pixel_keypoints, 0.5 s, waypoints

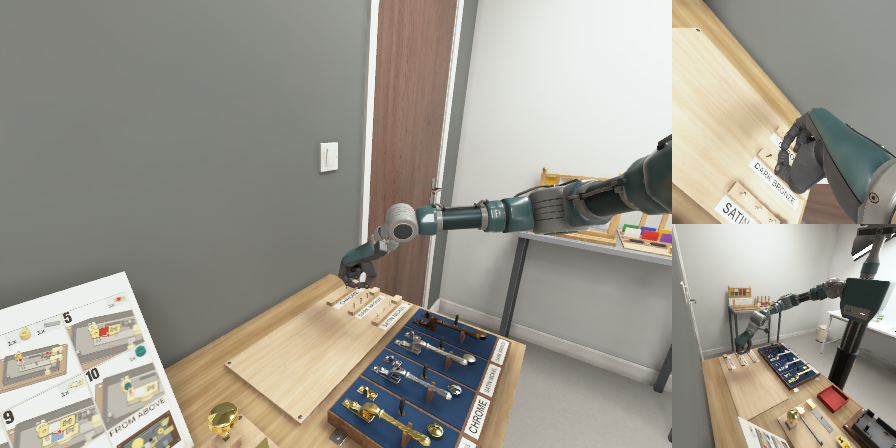R 52 169 803, 1 93 36, -91 -14 38, 0, tips 17 37 106, 19 52 108, 6 44 69, -10 41 61, -21 41 55. Base. Camera 484, 1 -95 -30

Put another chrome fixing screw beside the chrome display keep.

R560584262562657282549658271t501502498i500499499m500500500r500500500l500500500 B500500500
